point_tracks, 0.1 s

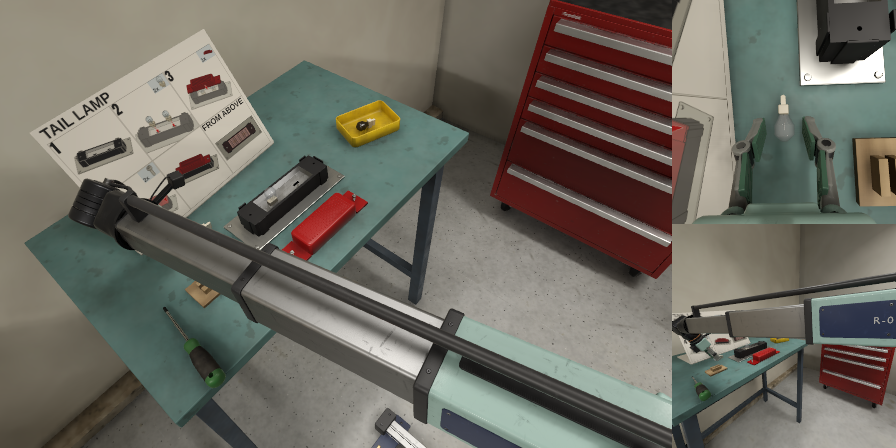R -302 19 922, 39 22 89, 75 48 -45, 44. Base. Camera 733, -7 -62 -78
0: (148.1, 219.1, 0.815)
1: (183.0, 224.8, 0.936)
2: (201.4, 239.8, 0.908)
base: (0.000, 0.000, 0.000)

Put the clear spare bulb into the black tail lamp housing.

0: (139.7, 234.6, 0.818)
1: (182.2, 225.1, 0.935)
2: (200.5, 240.1, 0.906)
